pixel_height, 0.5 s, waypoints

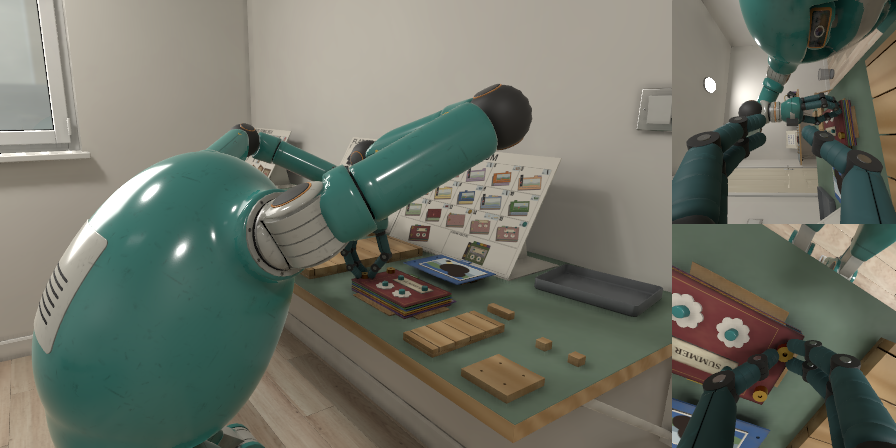R 63 335 966, 0 100 1, -89 -1 45, 7, tips 0 -14 145, 12 12 146, -12 9 146. L 17 203 1164, 1 -3 -100, 9 100 -3, 39, tips 0 29 146, 12 -28 146, -12 -28 147. Base. Camera 378, 0 24 97, 100 0 0

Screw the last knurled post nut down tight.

R365268045500491500504t500497500i500502500m500502500 L342191174500500500499t500500500i500500500m500500500 B500500500
